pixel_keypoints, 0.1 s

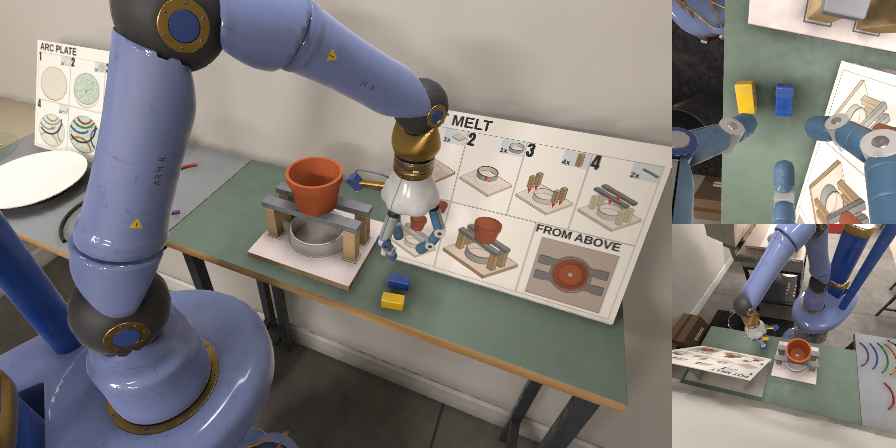R 119 34 722, 2 77 64, 72 -46 52, 42, tips 0 -32 146, 24 14 146, -23 14 146. Base. Camera 606, -3 -76 -65

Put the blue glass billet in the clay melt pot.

R572472532558563533577540525t500506498i494497498m505497498
